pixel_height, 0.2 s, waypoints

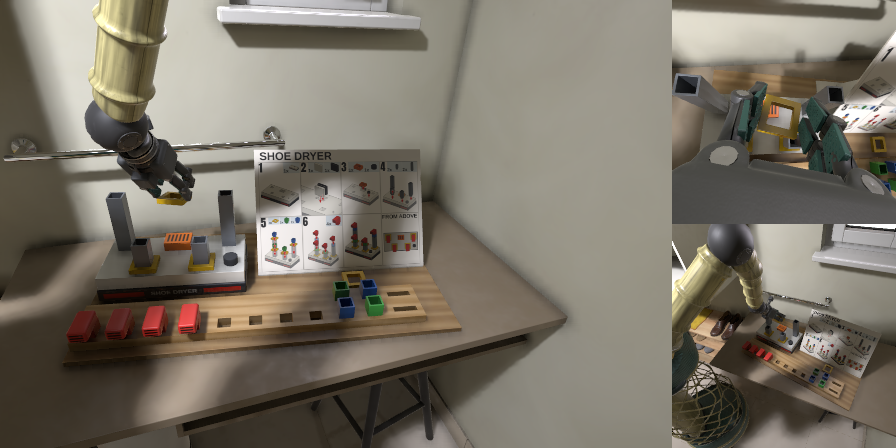R -317 383 771, 3 76 65, 100 0 -6, 53. Camera 633, 3 51 86, 100 -6 0

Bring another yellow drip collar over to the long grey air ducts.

R145177260500486500494
